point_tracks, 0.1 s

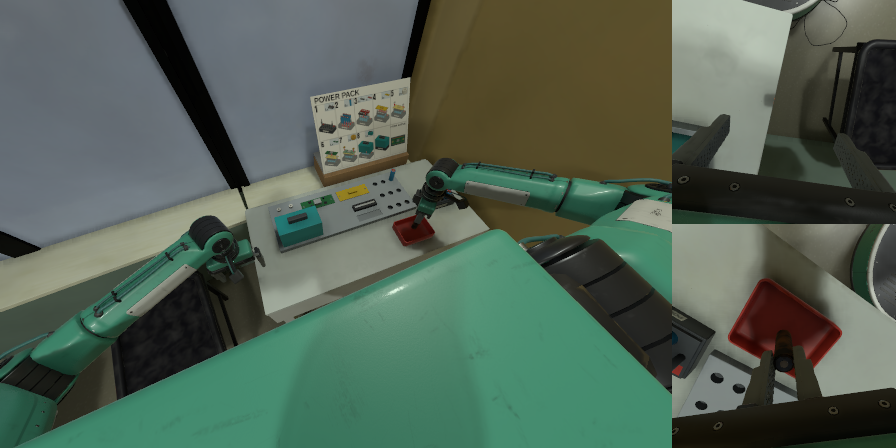R 298 -24 800, 0 55 84, -44 75 -49, 20. L -284 141 685, 0 56 83, -91 34 -23, 110. Base. Camera 1494, 0 -55 -83
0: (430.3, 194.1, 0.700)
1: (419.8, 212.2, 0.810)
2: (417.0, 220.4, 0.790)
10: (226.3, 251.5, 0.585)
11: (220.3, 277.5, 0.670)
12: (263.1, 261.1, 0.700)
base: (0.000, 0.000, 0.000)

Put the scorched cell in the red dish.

0: (428.7, 198.3, 0.714)
1: (417.9, 217.5, 0.819)
2: (416.5, 221.6, 0.809)
10: (226.3, 251.6, 0.585)
11: (220.3, 277.6, 0.670)
12: (263.1, 261.2, 0.699)
